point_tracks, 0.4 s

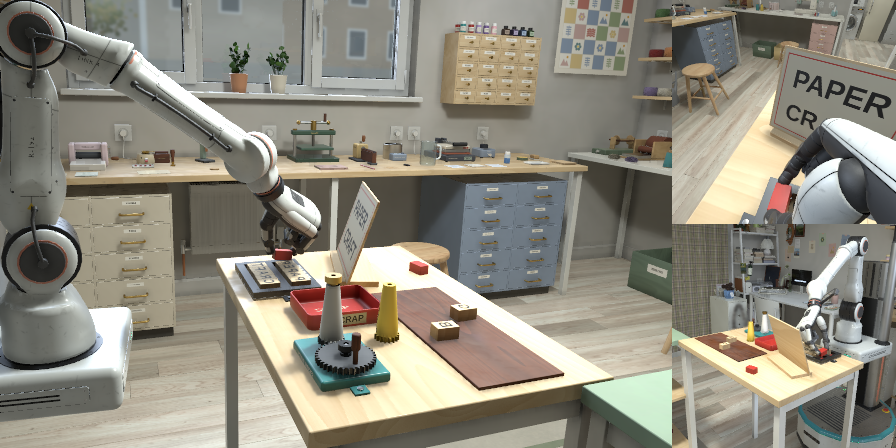R -121 56 1341, -29 74 61, 93 7 36, 20, tips 21 38 176, 22 94 177, 9 64 90, -15 60 80, -31 60 72. Camera 435, 3 -97 -24
0: (295.6, 207.9, 1.268)
1: (274.1, 246.6, 1.334)
2: (290.6, 247.6, 1.348)
3: (0.021, 0.038, 0.176)
4: (0.022, 0.094, 0.177)
5: (0.009, 0.064, 0.090)
6: (-0.015, 0.060, 0.080)
7: (-0.031, 0.060, 0.072)

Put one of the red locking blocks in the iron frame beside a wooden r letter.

0: (295.9, 212.0, 1.271)
1: (277.3, 250.8, 1.338)
2: (287.5, 251.4, 1.347)
3: (0.024, 0.063, 0.169)
4: (0.025, 0.071, 0.170)
7: (-0.031, 0.059, 0.072)
